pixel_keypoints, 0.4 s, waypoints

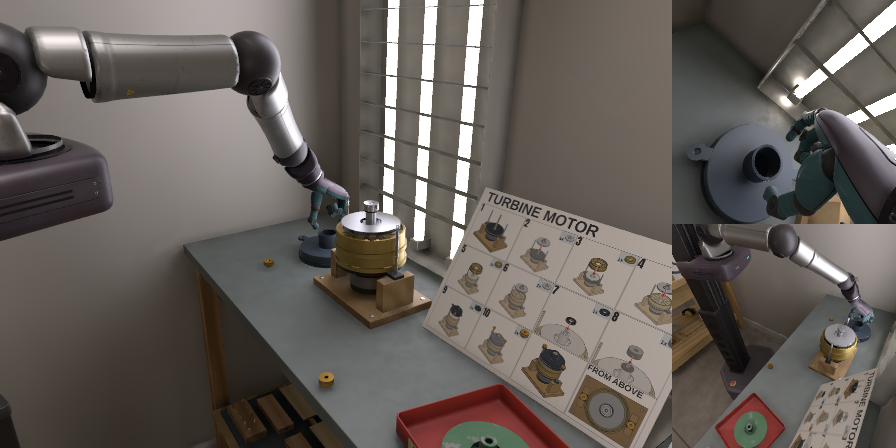R -18 -2 1320, 1 93 36, 81 -21 54, 42, tips 15 8 118, 14 86 119, 6 43 74, -10 40 66, -22 39 59. Base. Camera 572, -1 -93 -37

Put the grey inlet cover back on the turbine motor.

R491456518483526519500518516t499500499m500500499r500500500l500500500 B500500500
